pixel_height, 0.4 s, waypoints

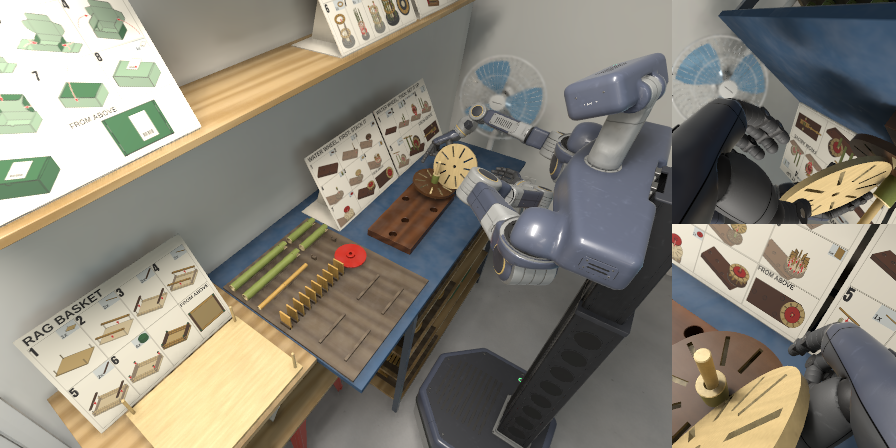R 387 869 1305, -14 92 -36, -92 1 38, 72, tips 15 -12 123, 16 106 124, 6 44 74, -10 40 66, -22 39 60. L 535 842 1149, -74 7 67, -63 -41 -66, 56, tips 15 -14 125, 21 -86 126, 4 -84 126, -13 -84 122, -27 -81 109. Base. Camera 990, -2 67 74, 100 2 0

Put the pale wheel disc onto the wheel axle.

R437162122500500500501t500499500i500499500m500500500r500500500l500500500 L480177143502502502478t500491500i500512500m500513500r500513500l500509500 B500500500
